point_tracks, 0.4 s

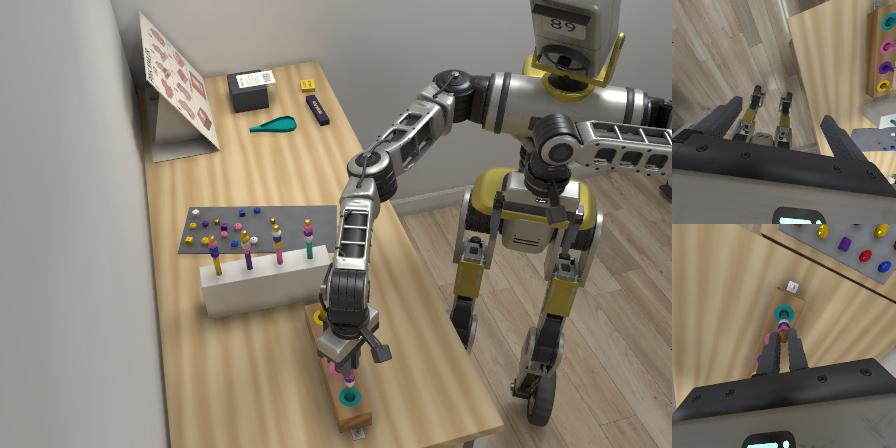R 24 253 1121, 2 72 69, -64 55 -55, 12. L 333 25 1082, 2 72 69, -96 -18 21, 110. Base. Camera 1113, -2 -72 -69
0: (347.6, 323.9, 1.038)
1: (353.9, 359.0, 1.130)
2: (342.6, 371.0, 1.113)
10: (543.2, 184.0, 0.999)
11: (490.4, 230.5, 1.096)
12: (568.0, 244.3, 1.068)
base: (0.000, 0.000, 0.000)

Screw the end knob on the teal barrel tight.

0: (347.5, 324.0, 1.038)
1: (353.6, 359.2, 1.130)
2: (342.7, 370.9, 1.113)
